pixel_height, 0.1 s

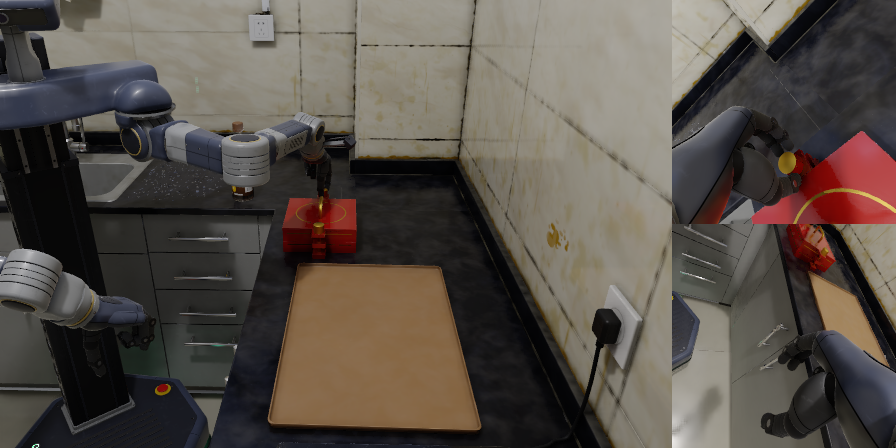R -349 593 707, 0 100 0, 54 0 84, 63, tips 15 8 124, 24 85 125, 7 85 125, -10 40 66, -21 39 60. L -35 596 1405, 0 100 1, -16 0 -99, 28, tips 15 -26 124, 24 -68 125, 6 -68 125, -10 -41 66, -22 -39 59. Base. Camera 684, 0 45 89, 100 0 0

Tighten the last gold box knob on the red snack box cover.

R120353091t500500500i500499500m500500500l500500500 L322188088500499500501t500500500i500500500m500500500r500501500l500500500 B500500500
